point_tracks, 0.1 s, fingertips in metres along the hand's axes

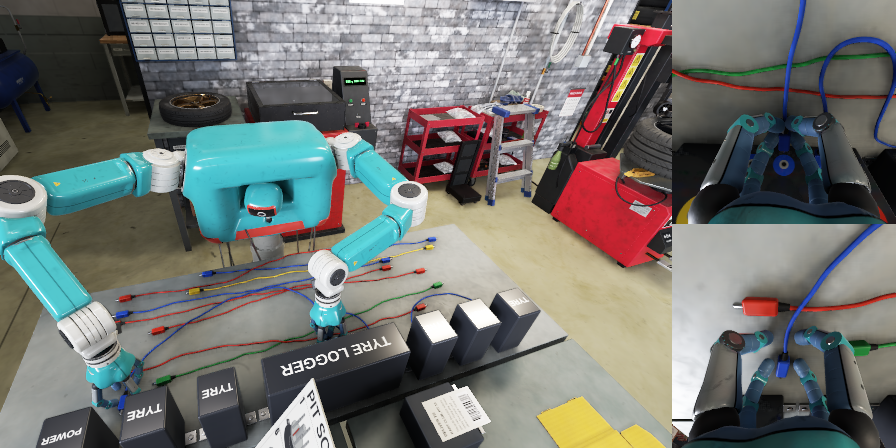R -464 366 733, -3 83 55, 91 26 -33, 36, tips 0 -25 123, 25 0 123, 0 25 123, -25 0 123. L -20 286 840, -1 87 49, 39 -44 80, 12, tips 0 11 120, 8 0 119, 0 -15 122, -16 0 122. Base. Camera 1591, 6 -80 -60
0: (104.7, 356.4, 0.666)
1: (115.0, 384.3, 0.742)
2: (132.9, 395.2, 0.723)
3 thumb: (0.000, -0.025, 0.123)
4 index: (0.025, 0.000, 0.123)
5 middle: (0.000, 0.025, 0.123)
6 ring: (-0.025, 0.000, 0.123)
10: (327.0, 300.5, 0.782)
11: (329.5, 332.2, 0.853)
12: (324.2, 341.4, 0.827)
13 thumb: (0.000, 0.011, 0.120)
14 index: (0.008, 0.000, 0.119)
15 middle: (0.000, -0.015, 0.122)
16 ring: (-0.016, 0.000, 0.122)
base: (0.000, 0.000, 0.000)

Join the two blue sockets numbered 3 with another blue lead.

0: (105.6, 357.1, 0.668)
1: (115.9, 385.0, 0.744)
2: (133.7, 395.8, 0.725)
10: (327.0, 300.5, 0.782)
11: (328.5, 333.9, 0.848)
12: (325.2, 339.6, 0.832)
13 thumb: (0.000, 0.002, 0.115)
14 index: (-0.003, 0.000, 0.112)
15 middle: (0.000, 0.006, 0.111)
16 ring: (0.003, 0.000, 0.112)
